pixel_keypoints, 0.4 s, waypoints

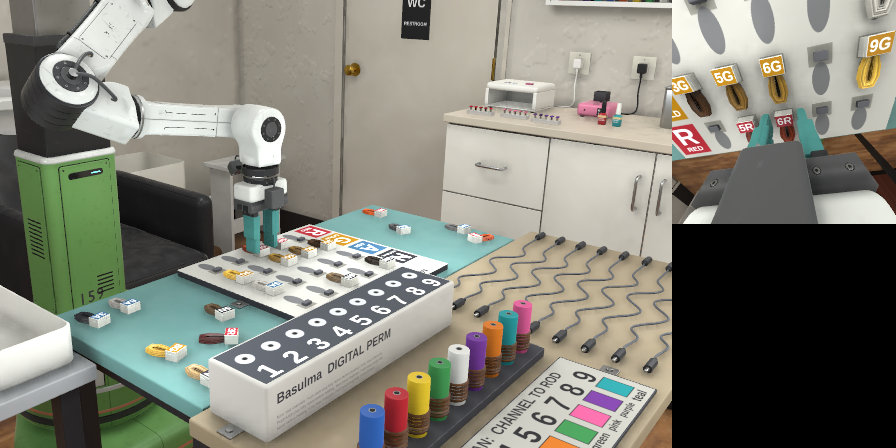R -142 36 1348, -1 95 31, -64 23 -73, 36. Base. Camera 494, 2 -95 -31

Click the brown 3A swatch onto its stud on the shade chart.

R402415458418503464390517454 B500500500
